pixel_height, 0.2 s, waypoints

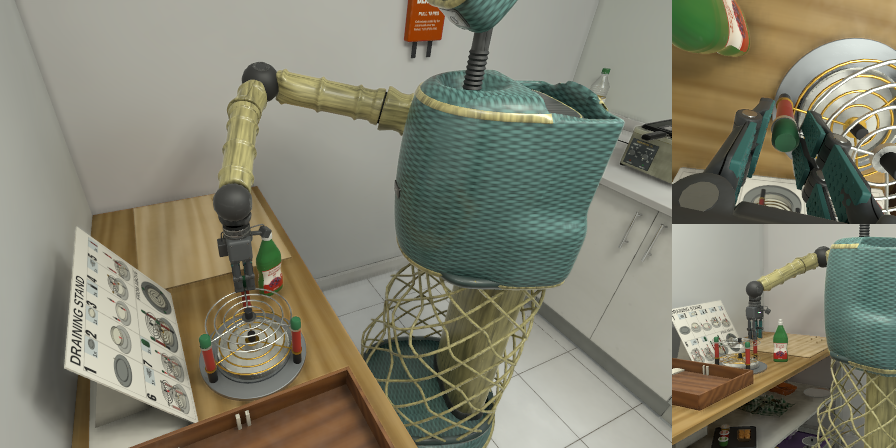R -223 695 795, 0 100 0, 30 0 -95, 31. Base. Camera 845, 1 55 84, 100 -2 0

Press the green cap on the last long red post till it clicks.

R242277156500500500501 B500500500
